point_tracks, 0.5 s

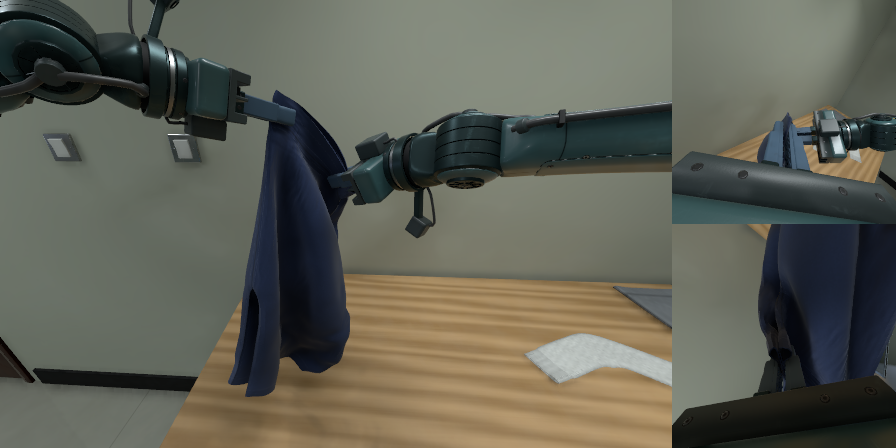R 5 -76 425, -63 -1 78, -64 56 -52, 6. L -72 -145 343, 72 -5 70, 67 33 -67, 5. Base. Head 3 26. Camera 1378, 0 -90 -44
0: (396.5, 165.5, 0.332)
1: (342.6, 174.1, 0.432)
2: (332.6, 181.5, 0.418)
10: (180.1, 86.5, 0.259)
11: (286.9, 115.5, 0.334)
12: (276.9, 114.6, 0.351)
base: (0.000, 0.000, 0.000)
head: (0.051, 0.452)

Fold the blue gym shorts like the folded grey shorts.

0: (404.9, 159.3, 0.328)
1: (348.8, 172.1, 0.429)
2: (339.3, 179.9, 0.415)
10: (187.0, 86.4, 0.261)
11: (292.5, 114.8, 0.334)
12: (283.0, 113.5, 0.351)
